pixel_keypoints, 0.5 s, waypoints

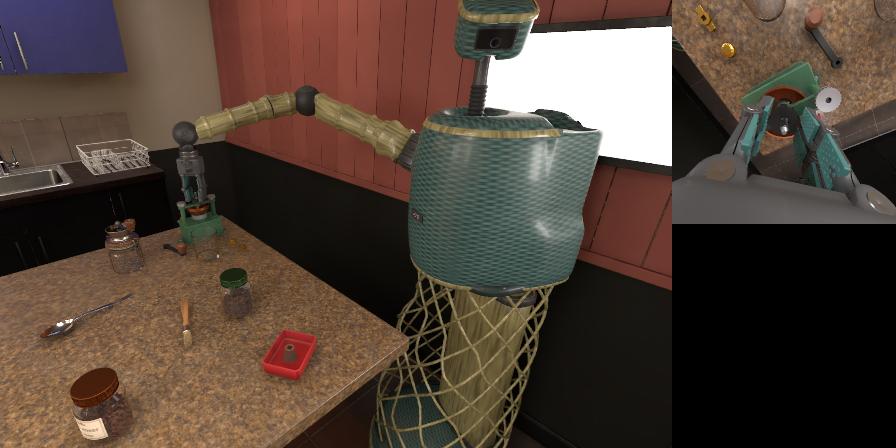R -533 -109 1368, 0 91 41, -100 -2 4, 39. Base. Camera 637, 0 -91 -41

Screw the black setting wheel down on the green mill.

R355410500363455505358457496 B500500500
